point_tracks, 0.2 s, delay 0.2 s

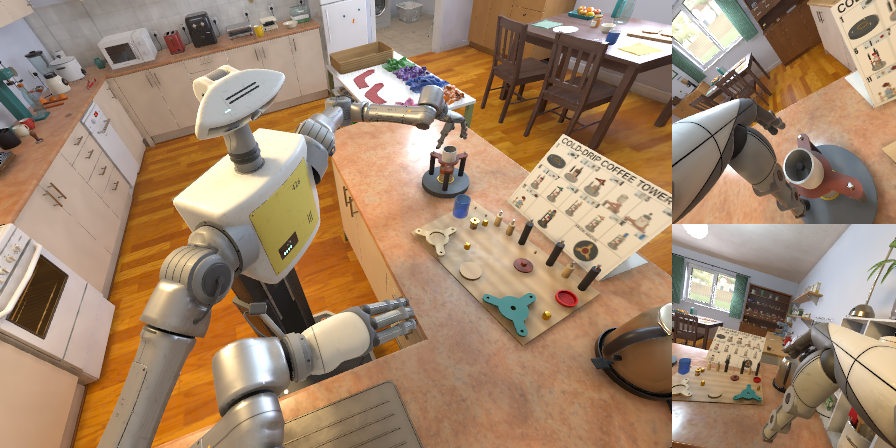R 67 169 543, 54 16 83, 78 -47 -41, 104, tips 9 -10 133, 25 112 135, 7 113 135, -11 113 131. L 464 -332 1236, 16 69 71, -87 44 -23, 104, tips 9 10 133, 26 -112 135, 7 -111 135, -11 -43 71. Base. Camera 927, -13 -69 -71
0: (336.6, 327.0, 0.444)
1: (345.3, 330.7, 0.568)
2: (403.8, 306.5, 0.517)
3: (0.009, -0.010, 0.133)
4: (0.025, 0.112, 0.135)
5: (0.007, 0.113, 0.135)
6: (-0.011, 0.113, 0.131)
10: (454.3, 111.7, 1.151)
11: (438.6, 145.8, 1.222)
12: (462.7, 134.2, 1.251)
13: (0.009, 0.010, 0.133)
14: (0.026, -0.112, 0.135)
15: (0.007, -0.111, 0.135)
16: (-0.011, -0.043, 0.071)
base: (0.000, 0.000, 0.000)

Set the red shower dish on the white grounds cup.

0: (336.5, 327.1, 0.444)
1: (345.3, 330.6, 0.569)
2: (403.7, 306.4, 0.517)
10: (457.5, 111.6, 1.133)
11: (442.8, 145.6, 1.205)
12: (464.4, 135.2, 1.230)
13: (0.010, 0.002, 0.134)
14: (0.026, -0.106, 0.136)
15: (0.007, -0.102, 0.135)
